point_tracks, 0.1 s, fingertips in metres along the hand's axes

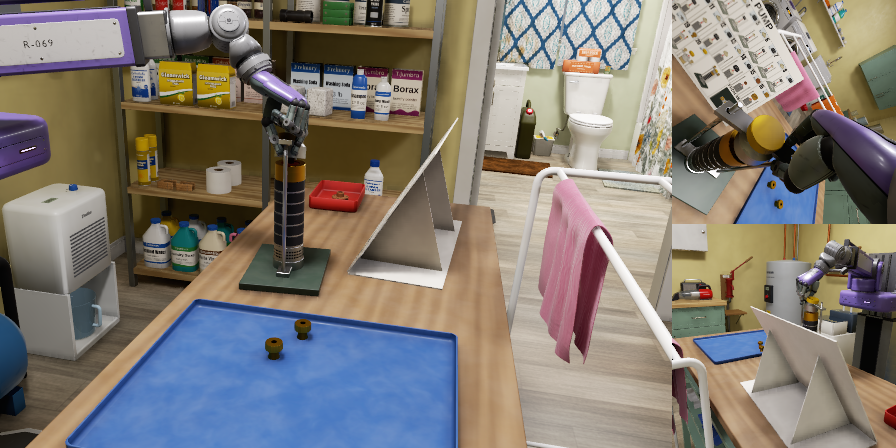R -89 -135 1064, -7 99 9, 99 8 -8, 0, tips 17 37 121, 17 63 121, 7 33 70, -8 29 65, -17 31 57. Base. Camera 503, 5 -94 -34
0: (289.3, 79.7, 1.054)
1: (279.7, 147.3, 1.065)
2: (290.7, 148.0, 1.063)
3 thumb: (0.017, 0.037, 0.121)
4 index: (0.017, 0.063, 0.121)
5 middle: (0.007, 0.033, 0.070)
6 ring: (-0.008, 0.029, 0.065)
7 little: (-0.017, 0.031, 0.057)
base: (0.000, 0.000, 0.000)

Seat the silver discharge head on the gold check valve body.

0: (289.0, 80.7, 1.054)
1: (278.9, 148.2, 1.066)
2: (289.9, 149.0, 1.064)
3 thumb: (0.018, 0.039, 0.120)
4 index: (0.017, 0.063, 0.120)
6 ring: (-0.007, 0.029, 0.064)
7 little: (-0.016, 0.031, 0.058)
